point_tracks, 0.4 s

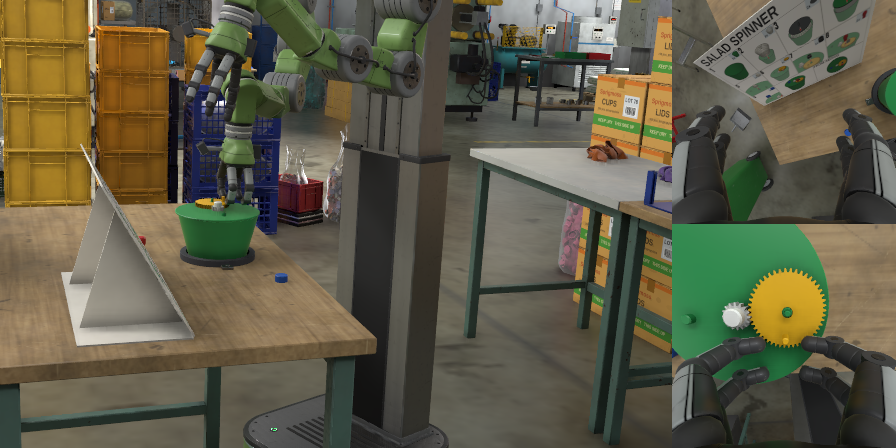R -230 -46 2130, -10 97 23, -33 -25 91, 34, tips 19 -25 130, 18 25 130, -18 24 131, -18 -24 131. L -226 -214 1710, -28 96 -3, 9 5 99, 126, tips 18 74 147, 18 -74 147, -18 -74 147, -18 74 147. Base. Camera 572, 5 -97 -23
0: (236.3, 149.5, 2.103)
1: (235.2, 205.1, 2.106)
2: (229.7, 199.6, 2.155)
3: (0.019, -0.025, 0.130)
4: (0.018, 0.025, 0.130)
5: (-0.018, 0.024, 0.131)
6: (-0.018, -0.024, 0.131)
10: (228.1, 40.6, 1.713)
11: (218.1, 111.2, 1.783)
12: (199.9, 96.8, 1.638)
13: (0.018, 0.074, 0.147)
14: (0.018, -0.074, 0.147)
15: (-0.018, -0.074, 0.147)
16: (-0.018, 0.074, 0.147)
base: (0.000, 0.000, 0.000)

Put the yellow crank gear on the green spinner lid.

0: (236.4, 143.1, 2.099)
1: (235.3, 198.8, 2.102)
2: (229.8, 193.4, 2.152)
3: (0.019, -0.025, 0.131)
5: (-0.018, 0.025, 0.131)
6: (-0.018, -0.025, 0.131)
10: (228.1, 40.6, 1.713)
11: (218.1, 111.2, 1.783)
12: (200.0, 96.8, 1.638)
